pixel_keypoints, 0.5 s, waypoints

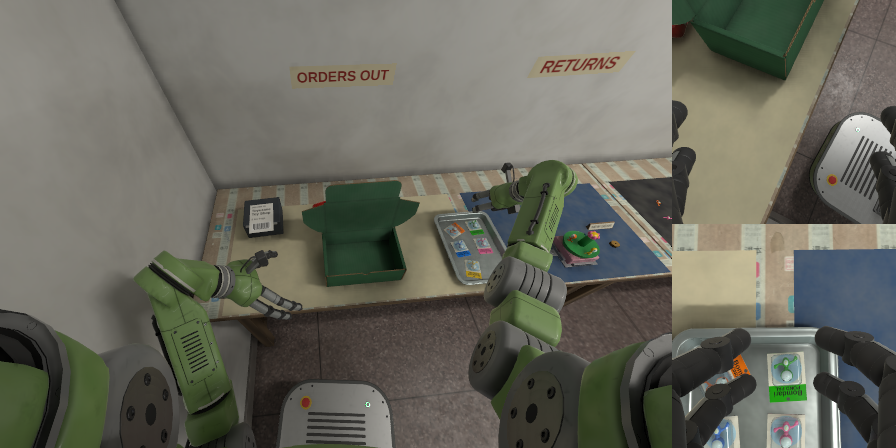R 484 -65 858, -5 14 99, 99 -10 7, 43, tips 18 -30 147, 18 29 146, -18 29 146, -18 -29 146. L -135 142 630, 51 21 83, 48 73 -48, 126, tips 18 74 147, 18 -74 147, -18 -74 147, -18 74 147. Base. Camera 1566, 0 -59 -81

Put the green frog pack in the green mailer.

R661477576631489566645485566t500506500i500495500m500495500r500505500 L402585500 B500500500
